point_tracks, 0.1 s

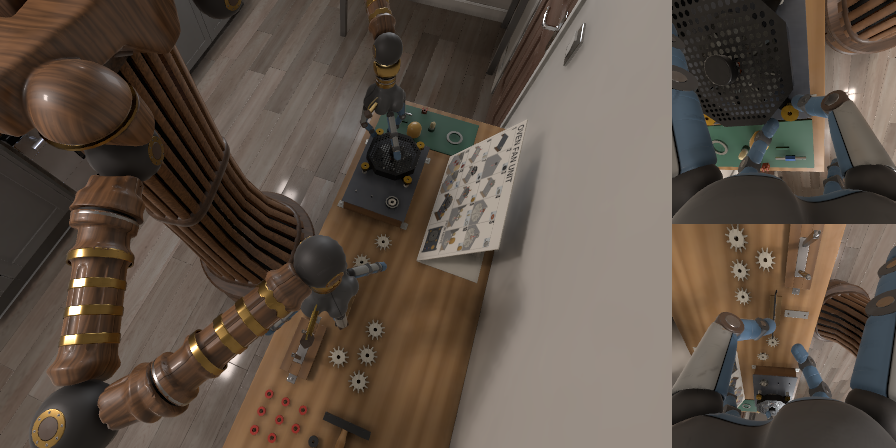R -20 173 801, 2 41 91, -49 -79 36, 40, tips 0 -30 179, 144 0 159, 0 30 179, -146 0 157. L 158 -316 1181, 6 56 82, -97 23 -8, 34, tips 0 29 181, 146 0 158, 0 -25 179, -141 0 162. Base. Camera 1938, -2 -41 -91
0: (323.8, 285.5, 0.691)
1: (332.6, 309.7, 0.790)
2: (320.0, 286.8, 0.812)
3: (0.000, -0.030, 0.179)
4: (0.144, 0.000, 0.159)
5: (0.000, 0.030, 0.179)
6: (-0.146, 0.000, 0.157)
10: (383.6, 99.3, 1.082)
11: (374.0, 131.3, 1.179)
12: (389.3, 127.9, 1.183)
13: (0.000, 0.029, 0.181)
14: (0.146, 0.000, 0.158)
15: (0.000, -0.025, 0.179)
16: (-0.141, 0.000, 0.162)
base: (0.000, 0.000, 0.000)

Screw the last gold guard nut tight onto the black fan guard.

0: (323.7, 285.4, 0.691)
1: (332.5, 309.6, 0.790)
2: (320.0, 286.8, 0.812)
4: (0.147, 0.000, 0.157)
10: (384.3, 97.3, 1.088)
11: (377.9, 130.3, 1.181)
12: (389.6, 126.9, 1.186)
13: (0.000, 0.024, 0.178)
14: (0.145, 0.000, 0.158)
16: (-0.146, 0.000, 0.157)
